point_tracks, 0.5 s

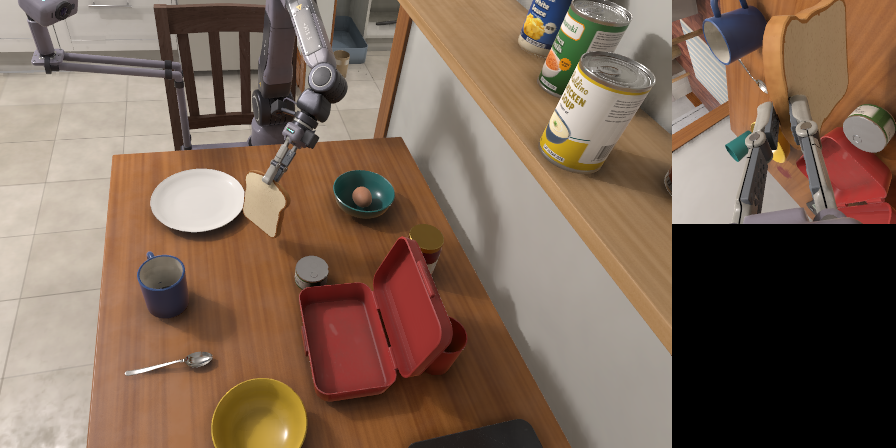R -117 -88 913, -52 85 7, 36 14 92, 9. Camera 779, 11 -69 -72
0: (305.0, 119.8, 0.905)
1: (268.2, 173.9, 0.899)
2: (275.6, 177.5, 0.926)

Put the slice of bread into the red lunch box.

0: (319.8, 144.6, 0.856)
1: (299.0, 209.8, 0.839)
2: (302.2, 211.2, 0.868)
